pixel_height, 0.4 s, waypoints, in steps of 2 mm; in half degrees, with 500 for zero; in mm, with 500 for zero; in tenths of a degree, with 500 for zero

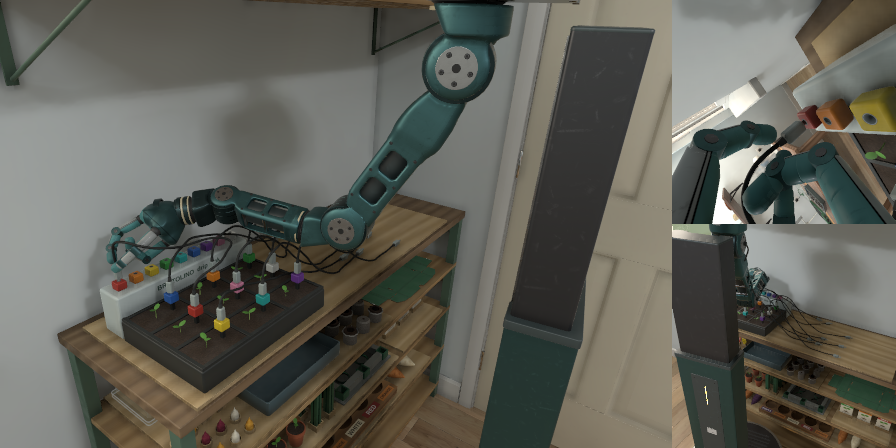R -416 464 820, -63 55 -55, 78 46 -43, 24, tips 0 -17 148, -18 -11 99, -19 11 152. Base. Camera 1476, 1 41 91, 100 -3 0

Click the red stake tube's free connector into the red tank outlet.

R118263506500500500476t500522495i500500500m520488489 B500500500
